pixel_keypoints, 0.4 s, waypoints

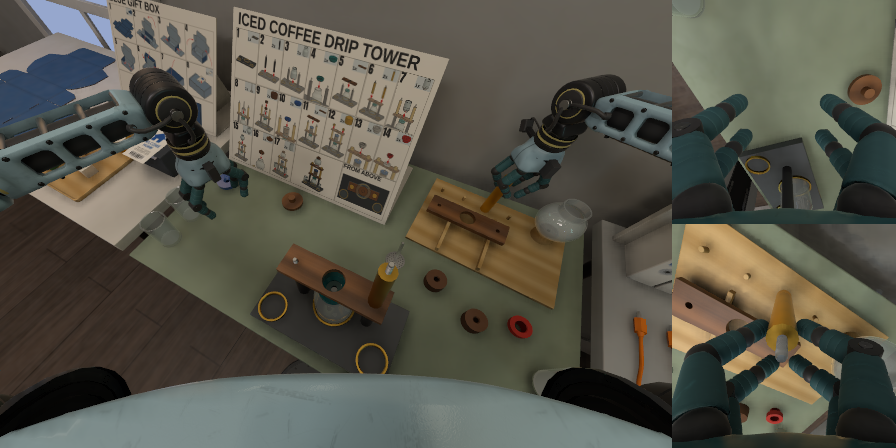R 404 -83 612, 0 53 85, 100 -1 1, 21, tips 19 -20 129, 19 18 129, -19 12 127, -19 -12 127. L -239 -56 556, 0 53 85, 71 -60 37, 62, tips 19 39 131, 19 -39 131, -19 -39 131, -19 39 131. Base. Head 0 58. Camera 1335, 0 -53 -85

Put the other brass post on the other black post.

R705387502661445501681445502t500501503i500500502m500505505r500495505 L361396501404442503368477498i500500500m500500500r500500500 B500500500 E499499
